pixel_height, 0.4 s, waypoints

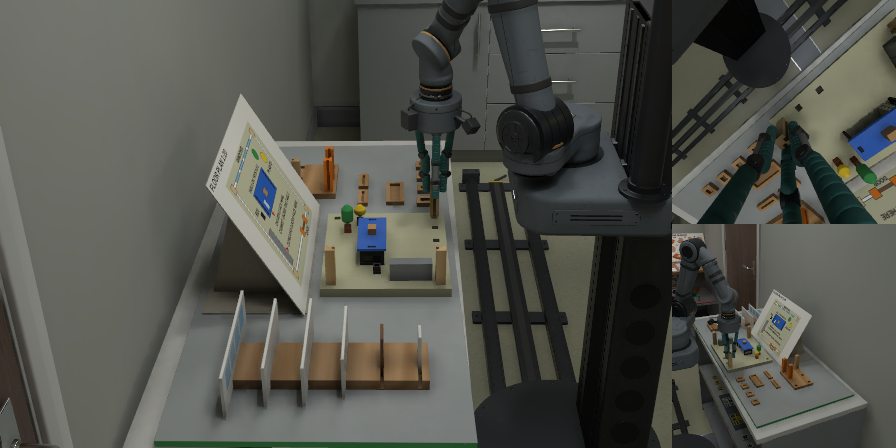R 170 858 1689, 1 100 0, -5 0 -100, 22. Base. Camera 958, -2 48 87, 100 4 0

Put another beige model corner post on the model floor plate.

R434190093500500500497 B500500500
